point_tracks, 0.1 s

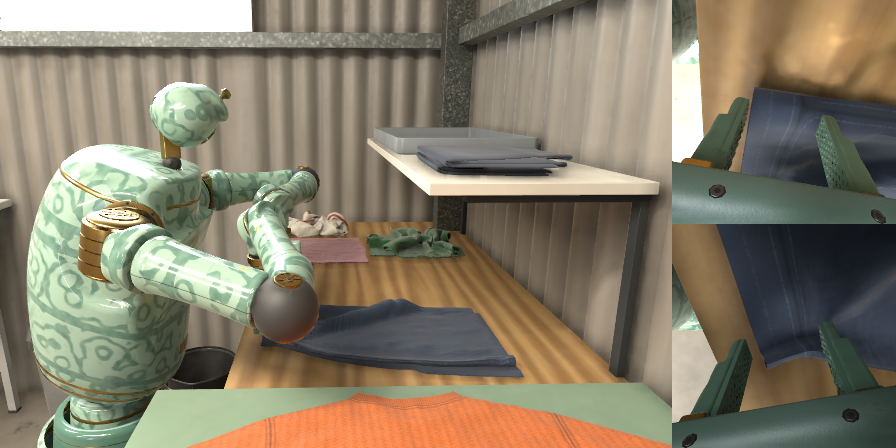R -125 202 1003, 7 96 27, 100 -7 1, 56. L -127 162 1154, 7 100 3, 100 -7 1, 56. Base. Camera 1229, 0 -97 -23
0: (266.1, 267.8, 0.970)
1: (253.2, 325.8, 1.002)
2: (291.4, 322.9, 1.003)
10: (275.5, 241.6, 1.150)
11: (296.2, 292.5, 1.154)
12: (262.9, 295.0, 1.154)
base: (0.000, 0.000, 0.000)

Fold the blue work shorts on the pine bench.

0: (265.4, 268.0, 0.973)
1: (254.2, 325.2, 1.009)
2: (292.0, 321.6, 1.009)
10: (274.8, 243.3, 1.147)
11: (295.9, 294.3, 1.150)
12: (262.5, 297.1, 1.149)
base: (0.000, 0.000, 0.001)
